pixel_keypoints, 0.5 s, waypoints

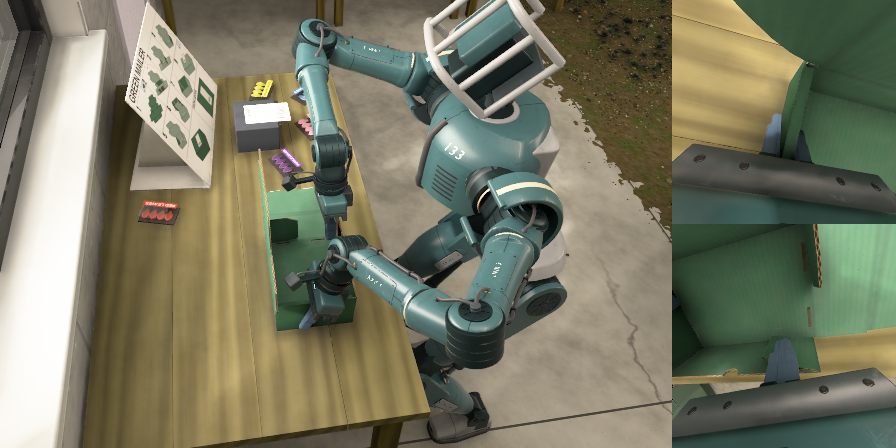R -12 20 1425, 0 78 63, -22 -61 76, 0. L -62 192 1315, -41 68 62, -18 -72 67, 9. Base. Camera 1111, 3 -69 -73

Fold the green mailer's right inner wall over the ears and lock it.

R478389506474460509474452508 L492589504466638501468653504 B500500500
